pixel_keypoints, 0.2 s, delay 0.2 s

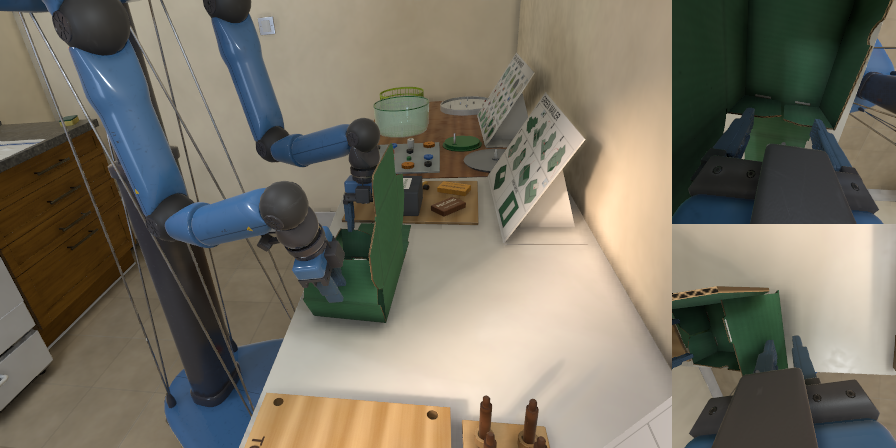R -1 120 858, 36 66 66, -16 74 -66, 25. L 81 5 1116, 9 90 42, -95 -4 30, 81. Base. Camera 1426, -11 -88 -47

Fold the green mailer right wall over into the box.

R479488589511540576501585529 L529437505510504505554507503 B500500500
